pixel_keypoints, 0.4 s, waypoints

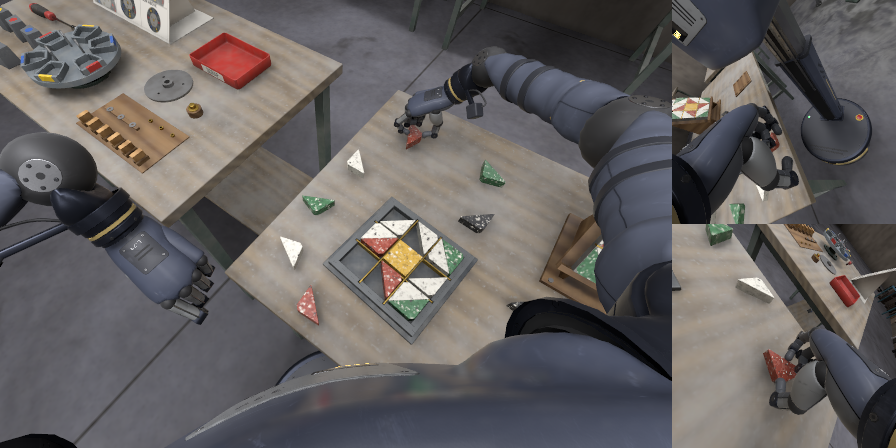R 201 -225 795, 0 48 88, -98 -18 10, 17, tips 18 24 107, 18 69 108, 6 44 65, -9 41 58, -21 40 53. L -215 106 449, 0 48 88, -79 -54 30, 22, tips 16 -21 106, 17 -73 107, 6 -44 74, -10 -40 66, -21 -39 59. Base. Camera 612, 0 -48 -88

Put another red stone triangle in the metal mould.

R594305425585367438576368433t501512496i502488495m500501498r500500499l500501499 L306564500343597498360621501t500500500i500500500m500500500r500500500l500500500 B500500500
